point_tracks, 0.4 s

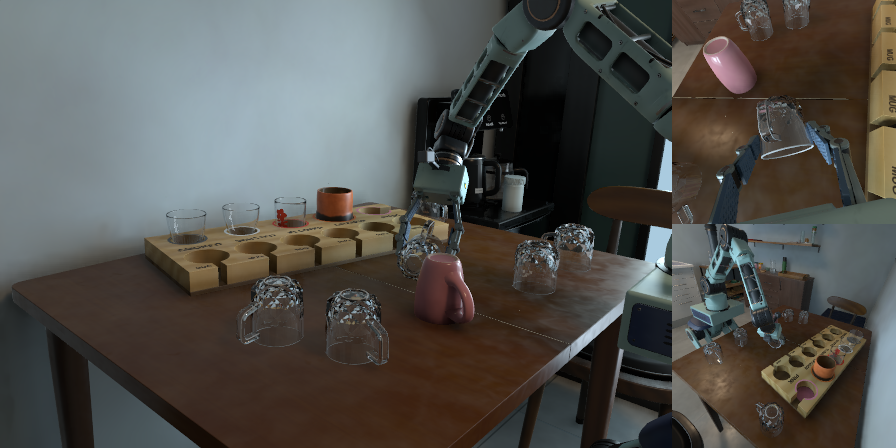R 171 55 1092, -27 91 -33, -91 -13 40, 81. Camera 373, 2 -97 -26
0: (437.1, 196.2, 1.131)
1: (449.5, 255.7, 1.072)
2: (398.8, 247.8, 1.112)

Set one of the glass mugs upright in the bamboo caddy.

0: (437.1, 196.2, 1.131)
1: (444.8, 255.0, 1.075)
2: (403.1, 248.4, 1.108)
